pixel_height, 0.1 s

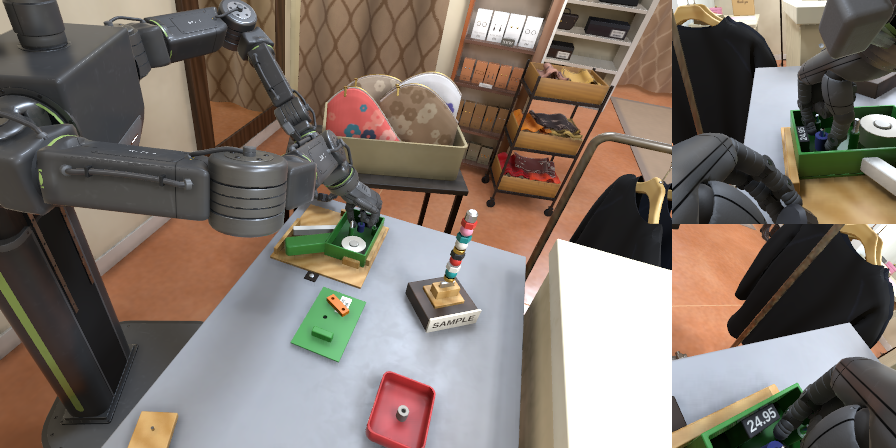R 100 556 698, 0 100 0, 100 0 5, 12, tips 13 22 104, 13 57 105, 6 36 60, -9 34 52, -18 33 47. L 13 546 782, -8 78 -62, -99 -1 12, 18, tips 13 -24 104, 20 -56 105, 6 -54 105, -8 -36 47, -18 -35 43. Base. Camera 585, 5 63 78, 100 -8 0

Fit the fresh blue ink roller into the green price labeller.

R363212060500500500501t501500500i500499500m499501501r500500501l500500502 L322194039500500500485t502489497i499508498m500504499r500500500l501501501
